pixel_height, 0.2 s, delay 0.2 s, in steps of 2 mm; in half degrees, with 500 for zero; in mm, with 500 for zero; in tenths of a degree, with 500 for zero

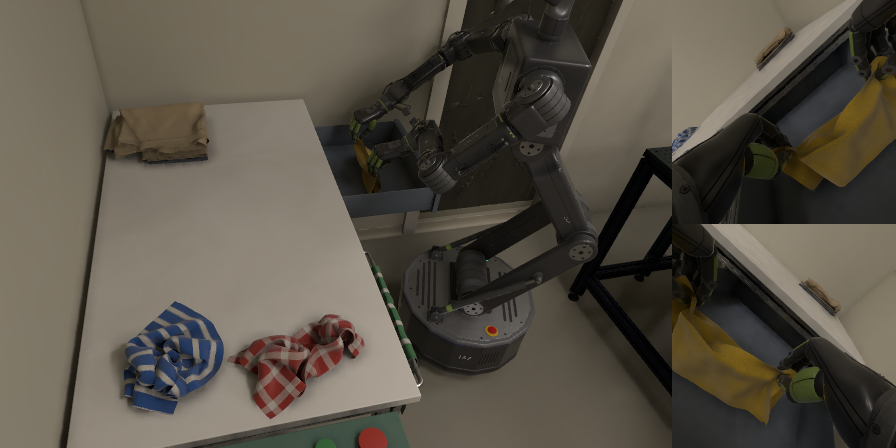R 150 1028 1627, -24 96 -12, -88 -27 -40, 0, tips 17 49 121, 22 61 126, 4 54 124, -12 51 122, -28 53 109. L 202 1028 1442, -28 96 -4, 95 28 10, 0, tips 16 -49 121, 22 -61 126, 4 -58 124, -12 -54 122, -28 -55 109. Base. Camera 1759, 4 66 75, 100 -6 0

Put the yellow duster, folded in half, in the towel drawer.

R346146353499500504500t504531479i497471487m501490495l500500500 L362177353500500504500t505469478i498526488m500510495r500500500l500500500
